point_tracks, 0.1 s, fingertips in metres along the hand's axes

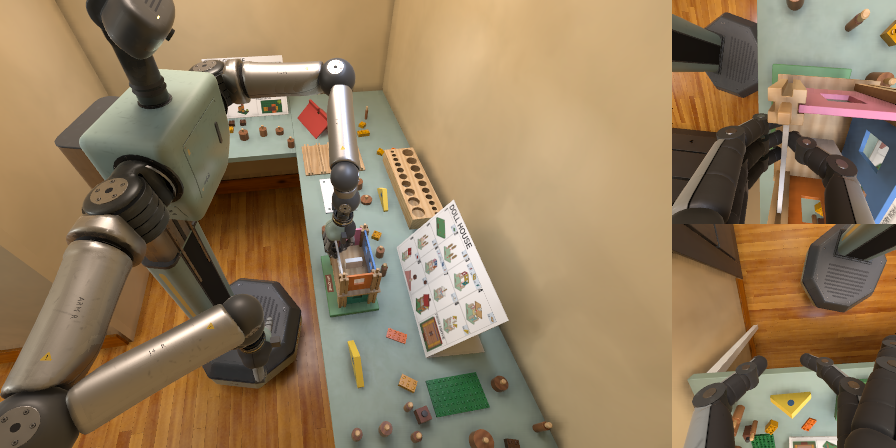R -186 344 805, -3 63 78, -16 -77 61, 37, tips 0 -29 145, 23 102 129, 0 26 147, -23 101 131. L 3 81 1037, -10 64 76, 98 -5 18, 0, tips 0 11 144, 23 -7 146, 0 -7 147, -23 -6 146. Base. Camera 1035, 2 -63 -78
0: (253.2, 343.4, 0.711)
1: (261.6, 371.2, 0.787)
2: (261.1, 347.7, 0.823)
3 thumb: (0.000, -0.029, 0.145)
4 index: (0.023, 0.102, 0.129)
5 middle: (0.000, 0.026, 0.147)
6 ring: (-0.023, 0.101, 0.131)
10: (340.1, 224.6, 0.946)
11: (338.8, 247.8, 1.039)
12: (332.8, 248.2, 1.036)
13 thumb: (0.000, 0.011, 0.144)
14 index: (0.023, -0.007, 0.146)
15 middle: (0.000, -0.007, 0.147)
16 ring: (-0.023, -0.006, 0.146)
base: (0.000, 0.000, 0.000)

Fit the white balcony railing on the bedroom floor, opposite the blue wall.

0: (253.0, 343.3, 0.711)
1: (261.5, 371.1, 0.787)
2: (261.0, 347.6, 0.823)
3 thumb: (0.000, -0.028, 0.145)
4 index: (0.023, 0.103, 0.130)
6 ring: (-0.023, 0.103, 0.128)
10: (339.7, 228.1, 0.960)
11: (338.6, 250.7, 1.053)
12: (332.6, 251.1, 1.050)
13 thumb: (0.000, -0.008, 0.135)
14 index: (0.023, 0.006, 0.140)
15 middle: (0.000, 0.008, 0.140)
16 ring: (-0.023, 0.006, 0.140)
base: (0.000, 0.000, -0.001)
